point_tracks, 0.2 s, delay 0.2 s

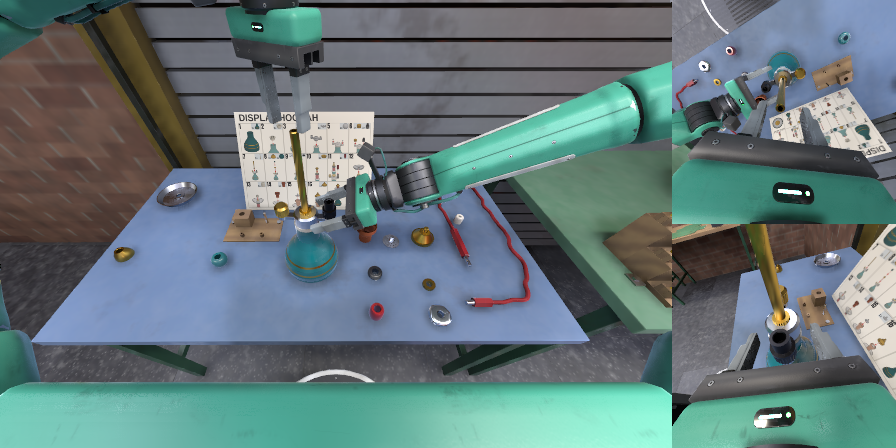R -36 -23 490, -89 26 37, 6 -74 67, 75. L -72 -160 339, 1 68 74, -82 -42 39, 49. Base. Head 0 48. Camera 542, 0 -67 -75
0: (371.0, 195.9, 0.445)
1: (316.2, 229.1, 0.458)
2: (320.9, 197.9, 0.521)
10: (269.7, 7.6, 0.251)
11: (271.1, 112.1, 0.353)
12: (304.8, 122.8, 0.326)
base: (0.000, 0.000, 0.000)
head: (0.000, 0.838)

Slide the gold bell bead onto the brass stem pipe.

0: (412.2, 185.9, 0.424)
1: (353.6, 221.1, 0.437)
2: (353.7, 189.6, 0.500)
10: (181.4, -70.6, 0.218)
11: (194.3, 72.0, 0.310)
12: (248.4, 78.6, 0.288)
